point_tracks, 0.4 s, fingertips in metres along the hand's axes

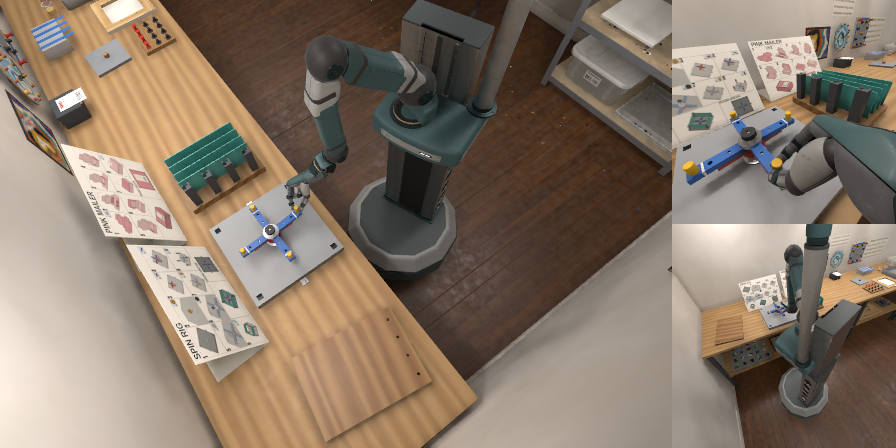R -131 -57 1343, -10 92 39, -93 -23 30, 4, tips 15 33 124, 16 59 126, 7 45 63. Base. Camera 2100, -8 -42 -90
0: (298.2, 171.0, 1.297)
1: (299.0, 206.6, 1.340)
2: (292.6, 205.1, 1.347)
3 thumb: (0.015, 0.033, 0.124)
4 index: (0.016, 0.059, 0.126)
5 middle: (0.007, 0.045, 0.063)
base: (0.000, 0.000, 0.000)

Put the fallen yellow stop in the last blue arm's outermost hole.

0: (298.4, 171.5, 1.303)
1: (298.1, 206.6, 1.348)
2: (292.6, 205.3, 1.353)
3 thumb: (0.016, 0.041, 0.122)
4 index: (0.017, 0.051, 0.123)
